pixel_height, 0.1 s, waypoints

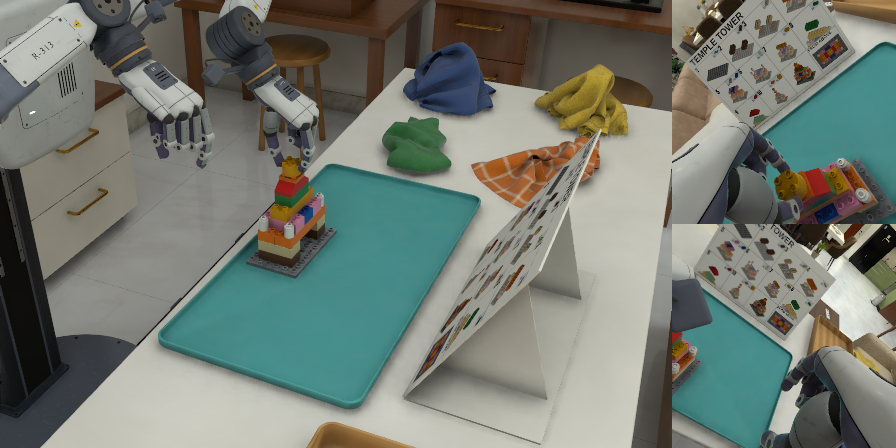R -209 533 1029, 0 100 0, 91 0 -42, 30, tips 15 15 124, 15 78 125, 7 43 74, -10 40 66, -21 39 59. L -62 626 1186, 0 100 1, -91 0 41, 15, tips 15 -26 124, 16 -66 125, 6 -45 63, -10 -43 56, -22 -42 50. Camera 800, 1 53 85, 100 -2 0

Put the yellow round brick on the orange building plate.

R182153267500500501499t500500500i500499500m500500500r500500498l501500499 L292162174500500500485t502477493i503521493m500500500r500500500l501502502
